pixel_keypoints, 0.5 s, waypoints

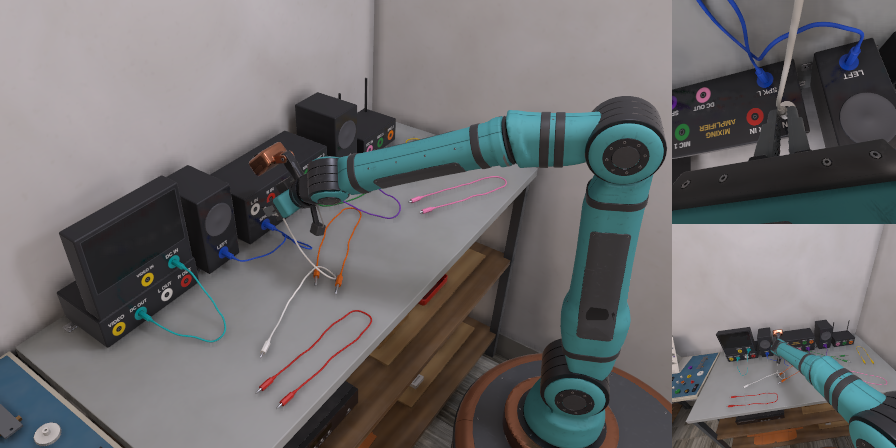R -147 -35 1444, -59 24 77, -62 48 -62, 11. Camera 955, -2 -80 -60

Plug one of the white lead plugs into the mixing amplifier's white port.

R457458514433477511427483516
